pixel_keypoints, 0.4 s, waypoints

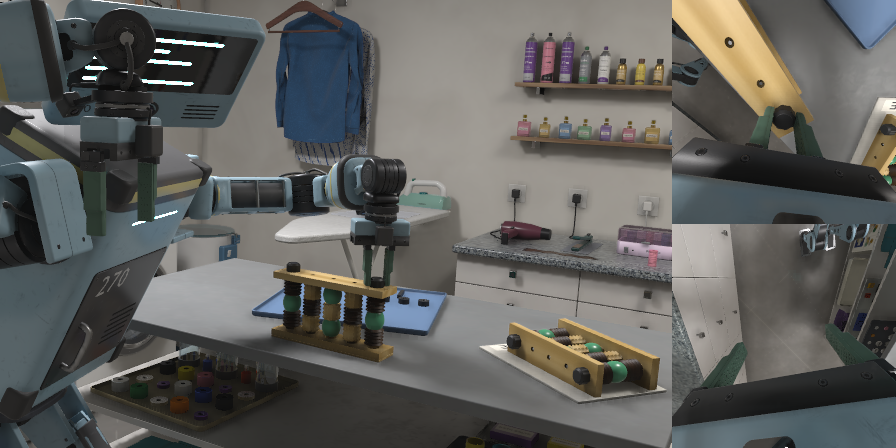R -257 -7 910, -4 99 16, 22 -14 96, 110. L 82 111 1510, -5 99 15, 98 3 19, 29. Base. Camera 1338, 4 -99 -15

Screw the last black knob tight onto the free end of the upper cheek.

R289340501 L543494500548582499532582502 B500500500
